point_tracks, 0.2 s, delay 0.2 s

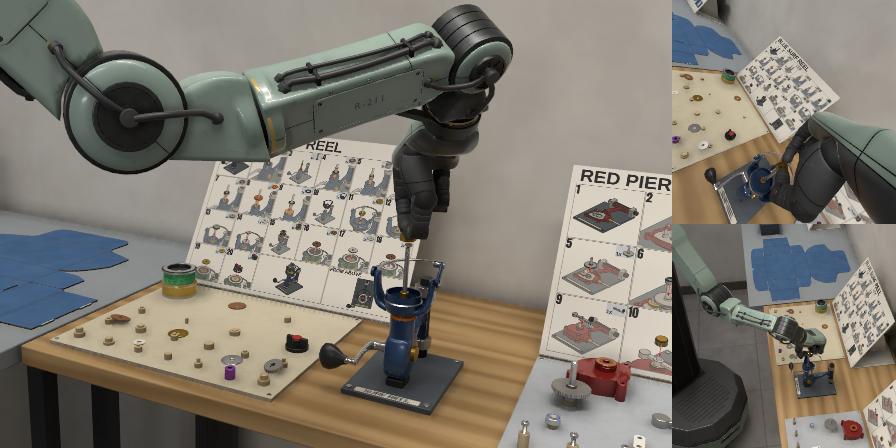R 93 17 914, -5 97 23, -8 -24 97, 4, tips 23 40 129, 24 71 131, 8 53 78, -13 51 69. Base. Camera 440, 5 -97 -25
0: (417.3, 140.6, 0.886)
1: (411.4, 239.3, 0.902)
2: (408.1, 234.5, 0.925)
3: (0.023, 0.040, 0.129)
4: (0.024, 0.071, 0.131)
5: (0.008, 0.053, 0.078)
6: (-0.013, 0.051, 0.069)
base: (0.000, 0.000, 0.000)

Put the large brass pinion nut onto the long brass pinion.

0: (416.3, 153.7, 0.890)
1: (410.6, 251.4, 0.908)
2: (407.7, 247.0, 0.928)
3: (0.024, 0.043, 0.127)
4: (0.025, 0.068, 0.129)
6: (-0.013, 0.050, 0.070)
